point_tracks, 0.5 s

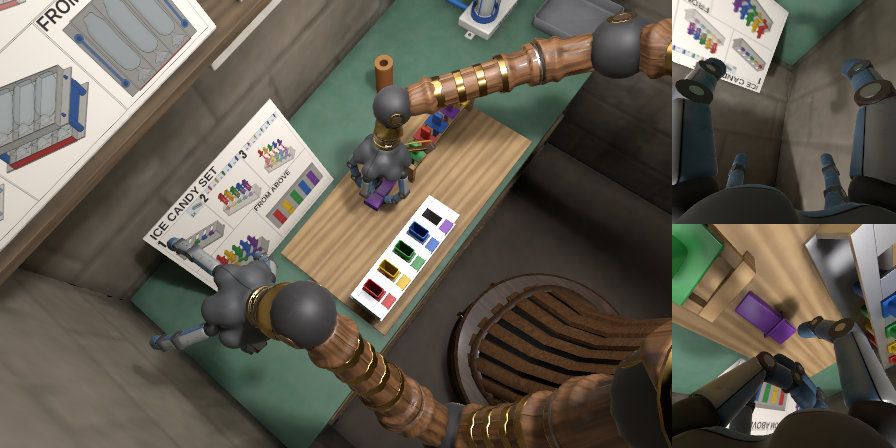R 98 -85 1207, -6 53 85, -57 68 -46, 0, tips 0 35 115, 40 0 179, 0 -7 139, -40 1 180. L -207 124 818, -59 5 80, 48 83 30, 195, tips 0 110 179, 110 0 179, 0 -110 179, -110 0 179. Base. Camera 1211, -11 -31 -94
0: (380.9, 157.9, 1.105)
1: (376.5, 186.3, 1.211)
2: (372.1, 191.5, 1.202)
3: (0.000, 0.035, 0.115)
4: (0.040, 0.000, 0.179)
5: (0.000, -0.007, 0.139)
6: (-0.040, 0.001, 0.180)
10: (243.6, 302.4, 0.722)
11: (246.1, 344.4, 0.851)
12: (175.2, 244.8, 0.786)
13: (0.000, 0.110, 0.179)
14: (0.110, 0.000, 0.179)
15: (0.000, -0.110, 0.179)
16: (-0.110, 0.000, 0.179)
base: (0.000, 0.000, 0.000)

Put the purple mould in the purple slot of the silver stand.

0: (379.6, 165.3, 1.132)
1: (375.3, 192.5, 1.238)
2: (371.1, 197.6, 1.229)
3: (0.000, 0.034, 0.122)
5: (0.000, -0.014, 0.129)
6: (-0.040, 0.001, 0.179)
10: (243.4, 302.5, 0.722)
11: (246.0, 344.5, 0.851)
12: (175.1, 244.9, 0.786)
